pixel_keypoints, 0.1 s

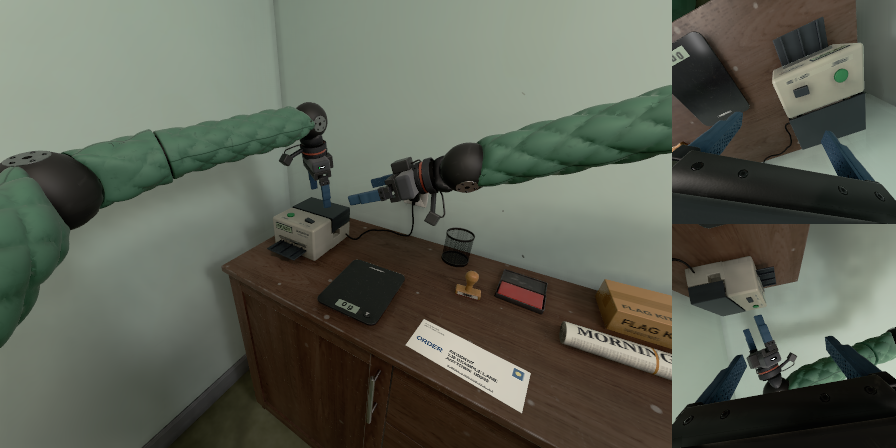R 68 -75 629, -80 13 58, -49 41 -77, 110. L -46 -88 822, 9 80 59, -36 -53 77, 110. Camera 527, 0 -89 -46

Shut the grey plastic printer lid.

R581431502 L474391475473437478487466475
